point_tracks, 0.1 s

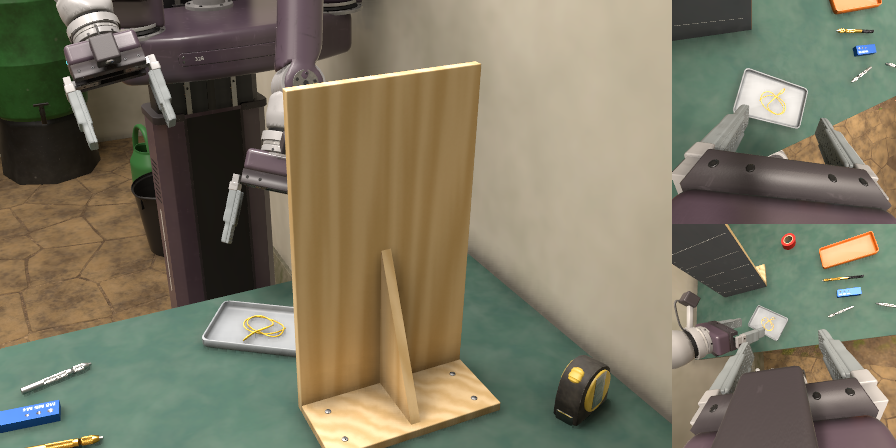R -271 -128 988, 38 92 -12, -89 33 -31, 94. L -99 26 1037, -20 98 -4, -98 -20 3, 94. Camera 615, -2 -89 -46
0: (99.3, 44.9, 1.002)
1: (171.6, 113.7, 1.006)
2: (87.2, 138.4, 0.970)
10: (281.9, 157.2, 1.042)
11: (224.0, 233.1, 1.039)
12: (304.0, 249.8, 1.036)

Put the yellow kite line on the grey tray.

0: (99.4, 44.9, 1.002)
1: (171.5, 113.7, 1.005)
2: (87.1, 138.2, 0.970)
10: (280.4, 140.9, 1.054)
11: (222.7, 215.7, 1.049)
12: (302.1, 232.4, 1.046)
